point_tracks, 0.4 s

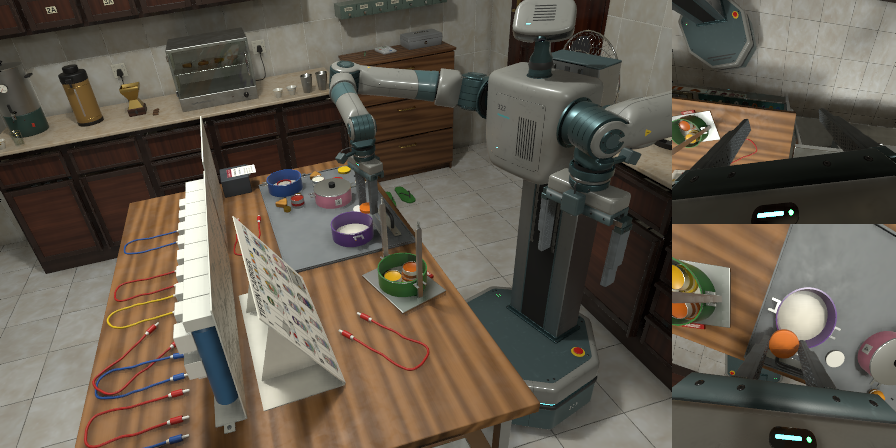R 101 -57 1542, 11 84 53, -50 -42 76, 53. L 454 69 939, 11 84 54, 49 42 -76, 128. Base. Camera 915, -11 -84 -53
0: (364.4, 170.4, 1.478)
1: (373.7, 209.5, 1.514)
2: (360.9, 200.3, 1.570)
10: (583.4, 205.0, 0.875)
11: (609.1, 278.7, 0.883)
12: (541.8, 241.5, 0.995)
base: (0.000, 0.000, 0.000)

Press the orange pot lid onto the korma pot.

0: (395.1, 180.2, 1.408)
1: (403.4, 220.2, 1.448)
2: (390.8, 211.6, 1.496)
10: (583.7, 205.3, 0.875)
11: (609.3, 279.0, 0.883)
12: (542.0, 241.8, 0.995)
